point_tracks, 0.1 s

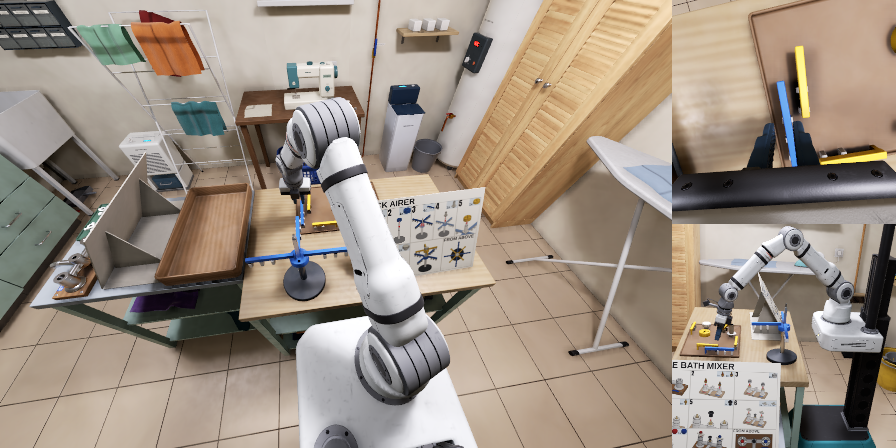R -152 -97 921, -1 45 89, 100 -2 2, 21. Base. Head -9 51. Camera 756, 0 -63 -78
0: (293.4, 181.4, 0.814)
1: (293.1, 199.6, 0.921)
2: (303.0, 199.4, 0.922)
base: (0.000, 0.000, 0.000)
head: (-0.157, 0.891)

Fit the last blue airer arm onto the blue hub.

0: (295.4, 181.9, 0.833)
1: (294.4, 199.9, 0.938)
2: (304.1, 199.2, 0.941)
head: (-0.155, 0.891)
